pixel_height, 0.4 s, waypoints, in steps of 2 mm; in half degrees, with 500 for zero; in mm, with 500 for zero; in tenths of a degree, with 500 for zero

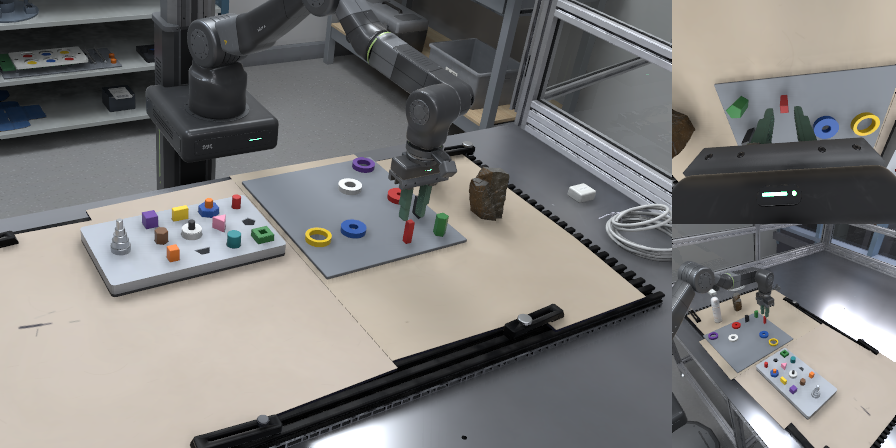R 237 818 1344, 0 100 0, -87 0 -50, 29. Base. Camera 1732, 6 54 84, 99 -10 0

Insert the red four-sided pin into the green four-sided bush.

R410217449499500499500 B500500500
